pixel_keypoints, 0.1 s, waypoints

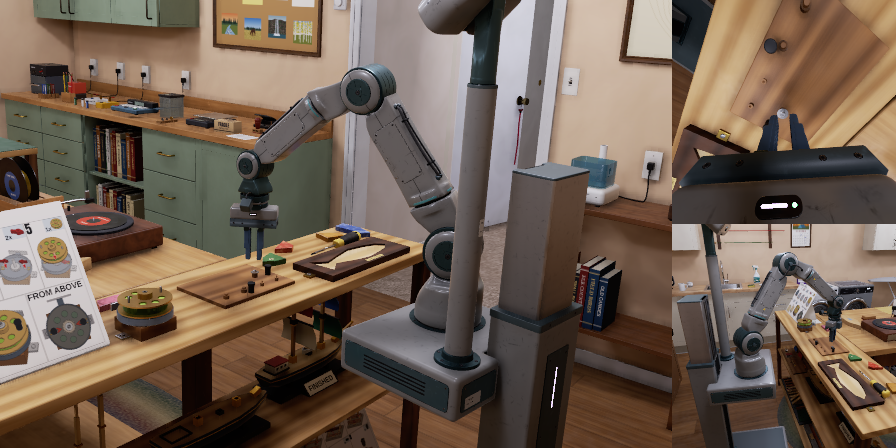R -200 73 1836, -5 96 27, -100 -6 2, 16. Base. Camera 658, 4 -96 -28

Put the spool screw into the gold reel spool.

R419478503426549504411548504 B500500500
